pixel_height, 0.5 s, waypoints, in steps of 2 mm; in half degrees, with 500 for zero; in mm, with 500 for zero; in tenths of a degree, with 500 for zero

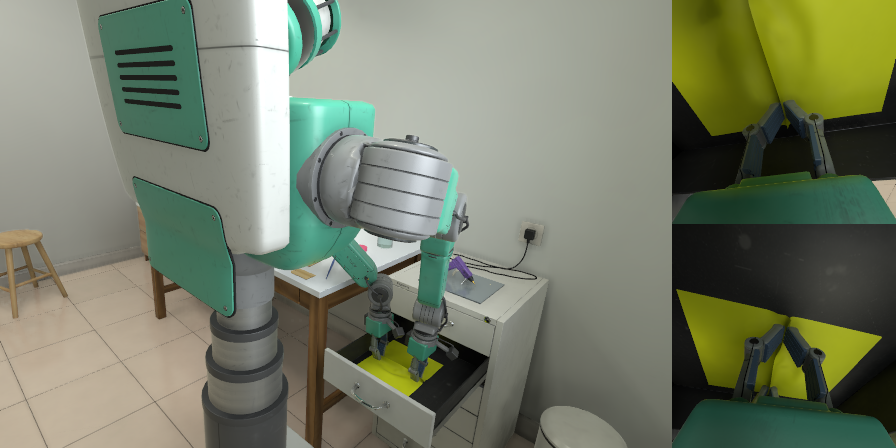R 263 729 939, -3 100 6, -67 3 -74, 3. L 166 729 1028, 6 100 -1, -68 3 -73, 3. Base. Camera 1170, 1 30 95, 100 -5 0

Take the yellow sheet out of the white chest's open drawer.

R411361253549500456498 L371340253548500455499 B500500500
